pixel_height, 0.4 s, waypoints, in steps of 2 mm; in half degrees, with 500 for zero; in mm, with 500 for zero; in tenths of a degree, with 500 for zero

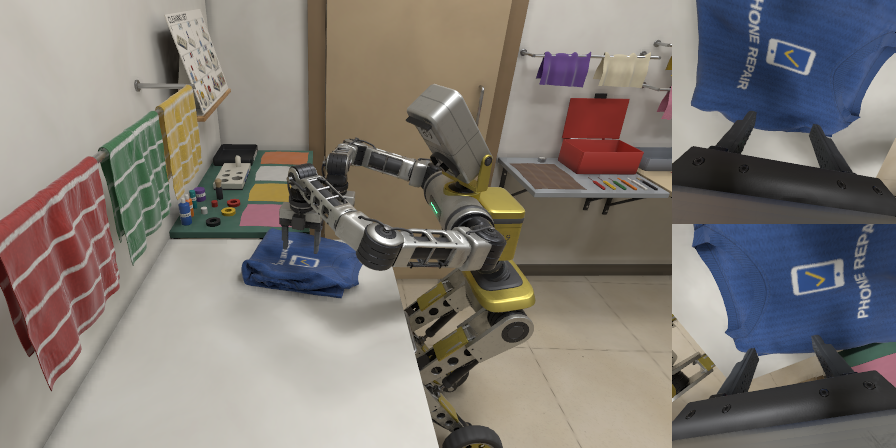R 7 649 1167, -3 100 1, -99 -3 15, 75. L -84 626 1017, -4 100 1, 99 4 -16, 75. Base. Camera 1526, 1 48 88, 100 -2 0

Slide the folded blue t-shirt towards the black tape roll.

R320228435499500498504 L277246446500500500504 B500500500
